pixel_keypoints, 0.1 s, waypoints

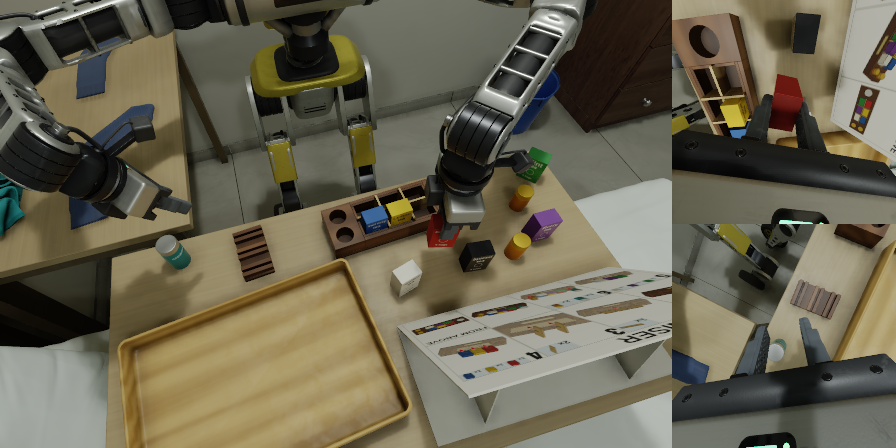R -261 -39 613, 29 16 94, 81 49 -33, 37. L 182 0 638, 5 52 85, -1 86 -52, 28. Base. Camera 1471, -5 -51 -86

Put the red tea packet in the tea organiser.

R274430500326450500349475500 L615390526602468534599453511 B499500500
